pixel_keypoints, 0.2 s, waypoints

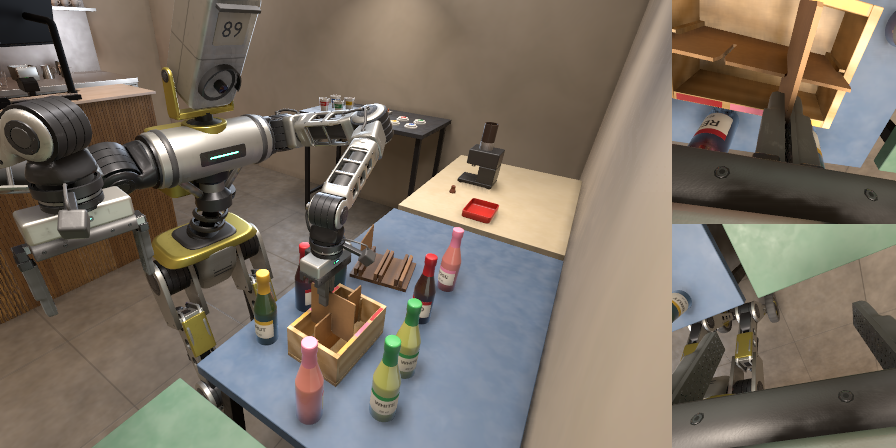R -316 80 492, -4 87 49, -68 34 -65, 110. L -22 158 774, -4 87 49, -59 38 -71, 2. Base. Camera 663, 4 -87 -49

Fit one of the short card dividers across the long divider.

L490557520486627521491621515 B500500500
